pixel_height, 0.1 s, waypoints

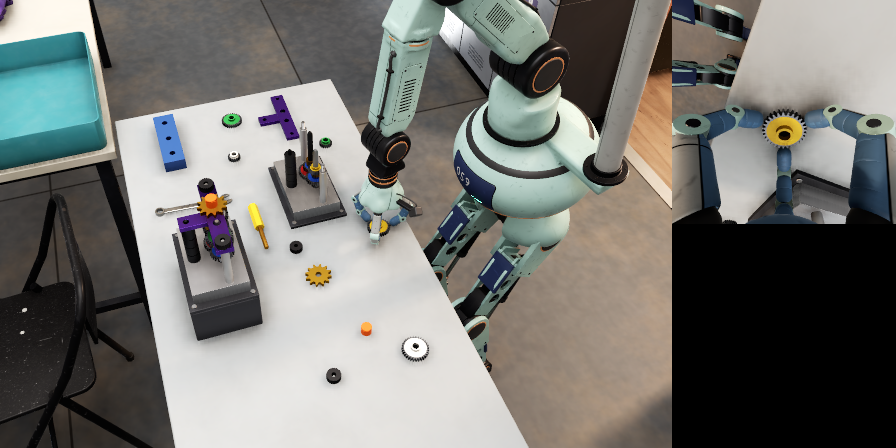R 101 1143 1011, 0 100 0, -95 0 -31, 50, tips 0 -33 134, 29 17 134, -28 17 134. Base. Camera 1147, 0 75 67, 100 -1 0

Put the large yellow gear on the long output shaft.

R377228000500500500492t500503499i497499500m502498500 B500500500
